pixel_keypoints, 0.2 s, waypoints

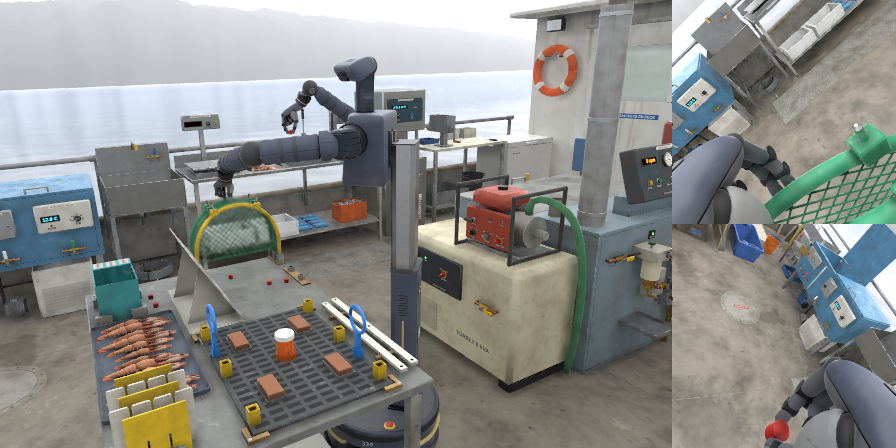R -219 -446 2355, 3 96 29, -98 -3 21, 5, tips 15 33 124, 15 61 125, 7 45 64, -10 41 58, -22 41 52. L -476 -93 2180, 2 95 33, 41 29 -87, 33, tips 15 -23 125, 24 -70 125, 6 -70 125, -10 -40 66, -22 -39 59. Base. Camera 829, -3 -96 -29

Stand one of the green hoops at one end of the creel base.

R452322500455360501453360499t500507498i501492498m500500500r500500500l501499500 L390429501394472498391466503t500501500i500500500m500500500r500500500l500500500 B500500500
